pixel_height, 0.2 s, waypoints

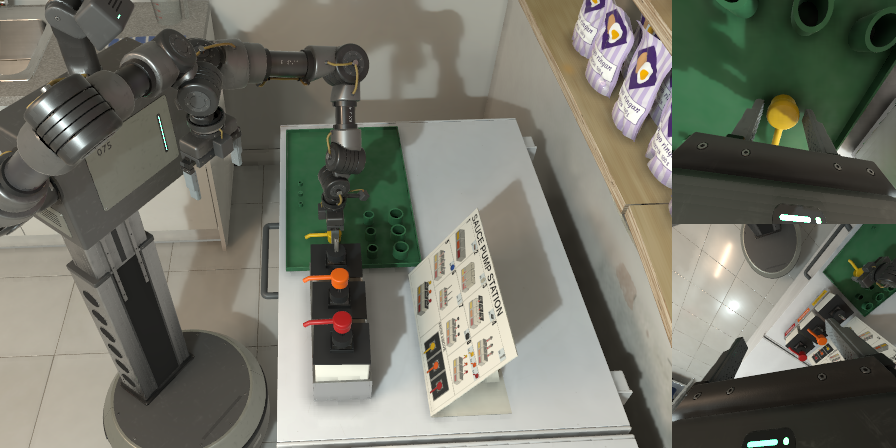R -236 892 944, 0 100 0, 58 0 82, 110. L -2 1404 1245, 1 100 0, 5 0 -100, 55. Base. Camera 1434, 0 74 67, 100 0 0

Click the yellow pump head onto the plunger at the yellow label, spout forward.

R215175542 L333233028500500500500 B500500500
